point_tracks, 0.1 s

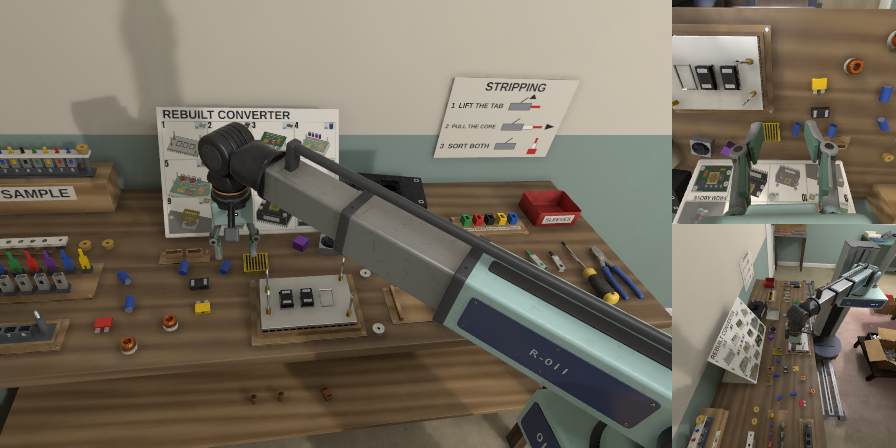R -196 50 877, -9 76 65, -97 7 -21, 52. Base. Camera 753, 9 -76 -64
0: (230.8, 199.9, 0.799)
1: (253.4, 247.0, 0.885)
2: (215.6, 250.0, 0.869)
base: (0.000, 0.000, 0.000)

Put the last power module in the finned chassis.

0: (195.9, 204.8, 0.820)
1: (221.0, 250.2, 0.906)
2: (183.5, 253.2, 0.890)
